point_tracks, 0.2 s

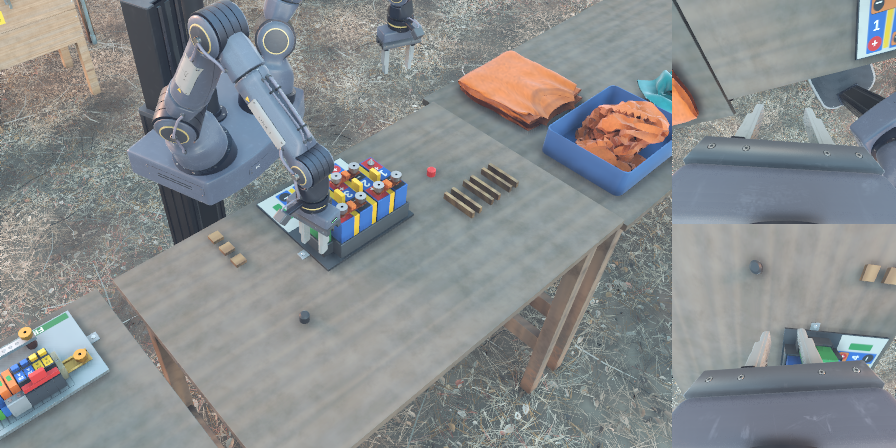R -48 40 1444, 0 69 73, -78 -45 43, 39. L 166 -433 1797, 0 69 72, -93 26 -25, 58. Base. Camera 1213, 0 -69 -72
0: (312.1, 202.6, 1.357)
1: (323.7, 247.5, 1.432)
2: (303.2, 235.2, 1.456)
10: (398.8, 25.2, 1.710)
11: (382.7, 67.9, 1.787)
12: (408.5, 62.2, 1.806)
base: (0.000, 0.000, 0.000)

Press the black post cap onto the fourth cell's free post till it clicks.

0: (306.1, 225.5, 1.334)
1: (318.9, 270.5, 1.407)
2: (297.0, 257.1, 1.433)
